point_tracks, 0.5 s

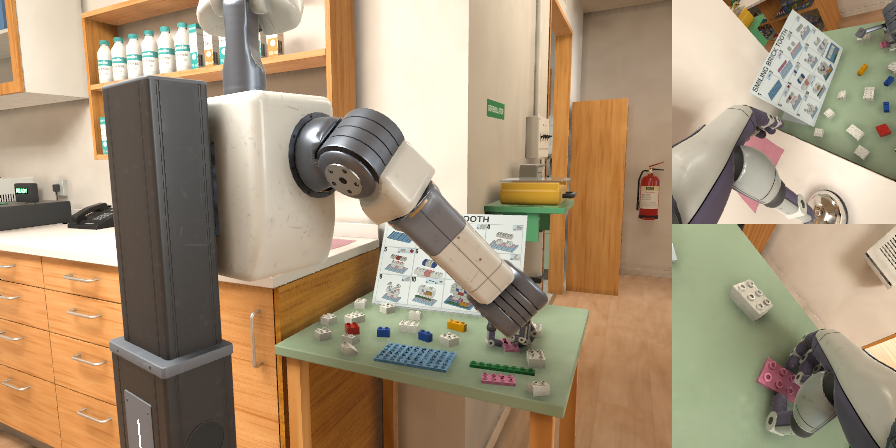R 402 288 1143, 3 99 13, 99 -1 -16, 19, tips 17 23 106, 17 71 107, 6 44 74, -10 40 66, -22 39 60. L -121 -113 1333, 3 99 13, -92 8 -38, 96, tips 15 12 123, 21 -106 124, 4 -106 125, -13 -107 122, -28 -104 102. Base. Camera 447, -3 -99 -14
0: (510.3, 297.5, 1.127)
1: (500.5, 347.7, 1.146)
2: (518.1, 348.2, 1.140)
3: (0.017, 0.023, 0.106)
4: (0.017, 0.071, 0.107)
5: (0.006, 0.044, 0.074)
6: (-0.010, 0.040, 0.066)
7: (-0.022, 0.039, 0.060)
10: (288.0, 135.6, 1.317)
11: (268.9, 181.9, 1.311)
12: (310.1, 179.9, 1.355)
13: (0.015, 0.012, 0.123)
14: (0.021, -0.106, 0.124)
15: (0.004, -0.106, 0.125)
16: (-0.013, -0.107, 0.122)
17: (-0.028, -0.104, 0.102)
base: (0.000, 0.000, 0.000)

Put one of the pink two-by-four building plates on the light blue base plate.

0: (510.0, 298.1, 1.127)
1: (499.7, 348.2, 1.147)
2: (518.1, 348.9, 1.140)
3: (0.017, 0.018, 0.106)
4: (0.018, 0.062, 0.108)
7: (-0.021, 0.039, 0.060)
10: (288.2, 135.8, 1.317)
11: (269.0, 182.0, 1.311)
12: (310.2, 180.0, 1.356)
